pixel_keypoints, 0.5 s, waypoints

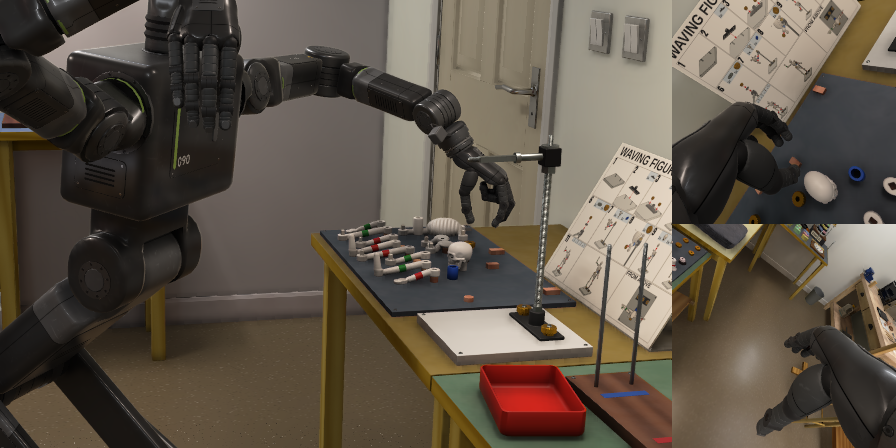R -130 -127 1216, -3 97 26, 9 26 -96, 96, tips 15 -12 123, 21 106 124, 4 106 125, -13 107 122, -28 104 102. L 283 -11 2088, -4 97 25, -97 -10 23, 33, tips 15 -23 124, 24 -71 125, 6 -71 125, -10 -40 66, -22 -39 60. Base. Camera 617, 3 -97 -25

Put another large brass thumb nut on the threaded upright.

R384167499 L630432536612518533641521537t500500500i500500500m500500500r499500500l500500500 B500500500
